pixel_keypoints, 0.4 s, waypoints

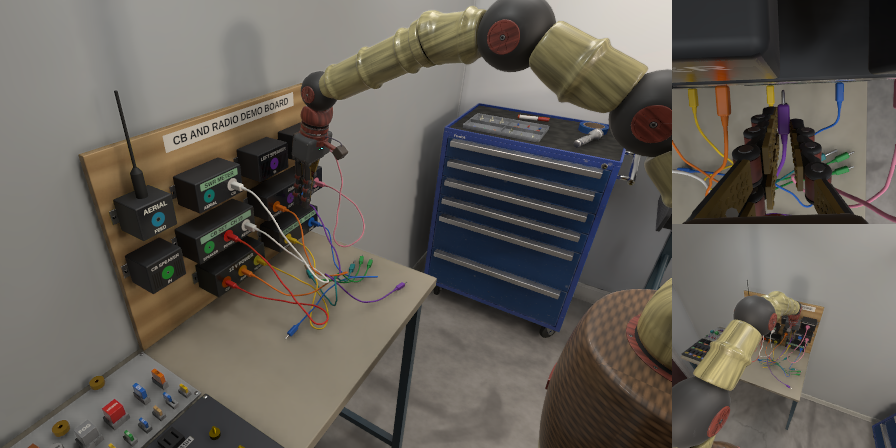R -79 -68 1108, -16 78 60, 56 -43 71, 10. Camera 743, 1 -86 -52

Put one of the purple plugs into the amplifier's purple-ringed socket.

R468394507459457510464453504
